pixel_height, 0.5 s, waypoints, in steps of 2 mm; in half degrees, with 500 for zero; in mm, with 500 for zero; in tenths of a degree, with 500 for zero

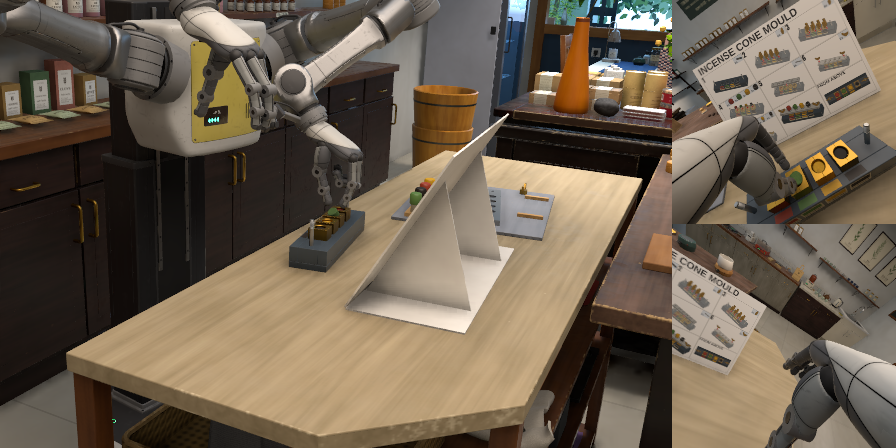R -134 193 1083, 0 100 0, 82 0 -58, 104, tips 9 -10 133, 25 112 135, 6 113 135, -11 113 131. L 18 407 1411, -3 99 -10, -96 0 29, 4, tips 16 -36 134, 17 -66 136, 7 -47 80, -11 -43 72. Base. Camera 1337, 1 31 95, 100 -4 0

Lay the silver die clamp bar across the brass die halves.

R234113572t500500500i500500500m500500500r500500500 L340199466512499497500t500500500i500500500m500500500r500500500 B500500500
